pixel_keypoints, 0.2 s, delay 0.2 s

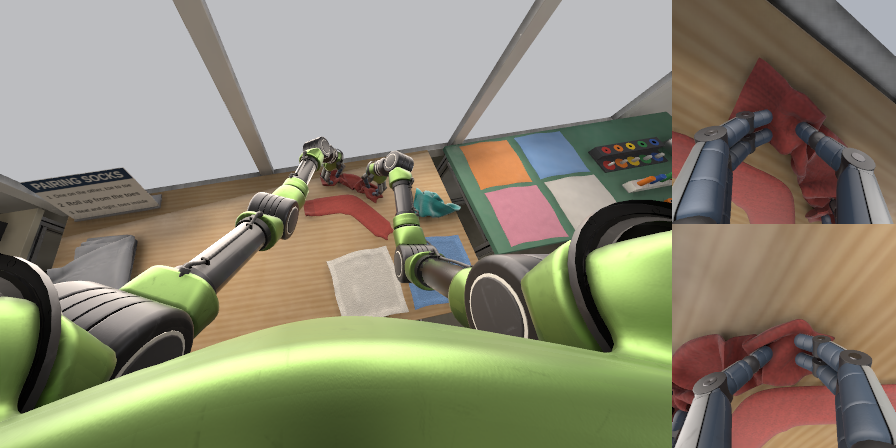R 158 -153 978, 0 40 91, 75 61 -27, 24, tips 0 -21 145, 12 20 146, -12 19 146. L -11 -207 1002, 0 41 91, 78 -57 25, 25, tips 0 21 145, 12 -21 146, -12 -20 146. Base. Head -5 66. Camera 1653, 0 -41 -91

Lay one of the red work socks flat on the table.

R540422497530441500542454495t500487500i500506500m500506500 L494404499501425501490435496t500513500i500495500m500493500 B500500500 E500500
